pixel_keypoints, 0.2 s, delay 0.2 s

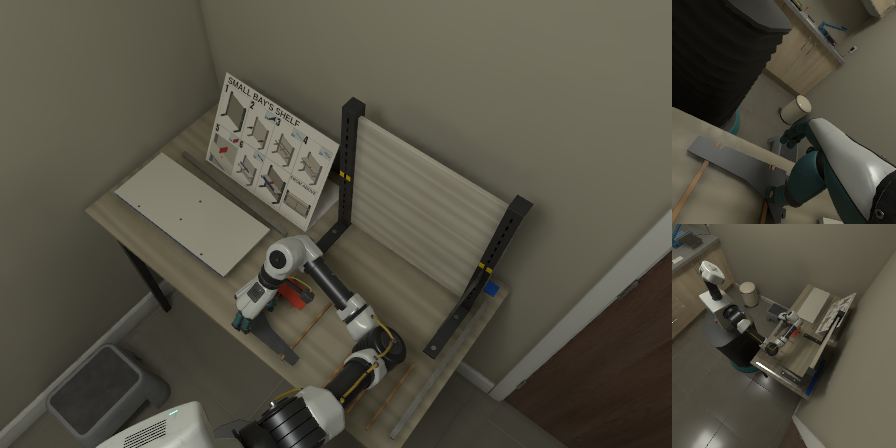R -197 236 1387, -7 50 86, -75 54 -37, 66, tips 15 6 124, 24 87 125, 7 87 126, -10 40 66, -21 39 59. Base. Camera 1410, 2 -52 -86

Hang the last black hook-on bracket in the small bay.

R422620531439634527412664527t500500500i500500500m500500500r500500500l500500500 B500500500
